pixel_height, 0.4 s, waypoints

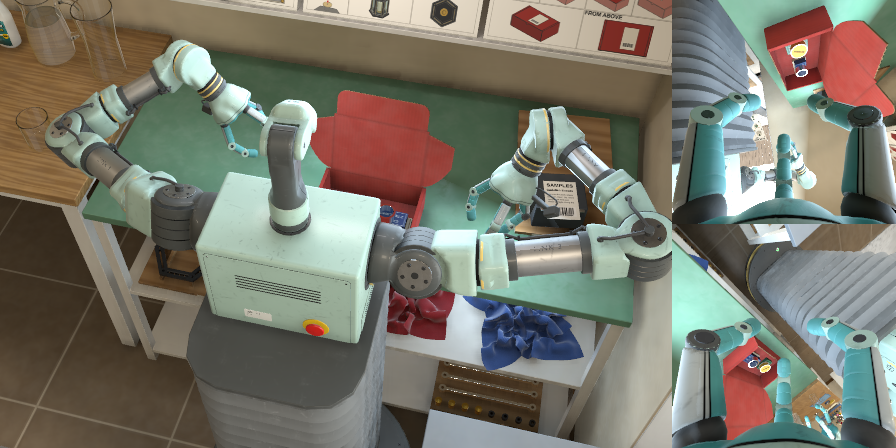R 278 1259 974, -37 90 -23, -90 -41 -15, 60, tips 0 -38 146, 33 19 146, -33 19 146. L -173 1272 1232, 63 76 -20, 12 16 98, 60, tips 0 38 147, 33 -19 146, -33 -19 146. Base. Camera 1553, -1 79 62, 100 1 0

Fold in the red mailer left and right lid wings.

R482248215532509549501t500500500i500500500m500500500 L270157208455481471499t500500500i500500500m501500501 B500500500
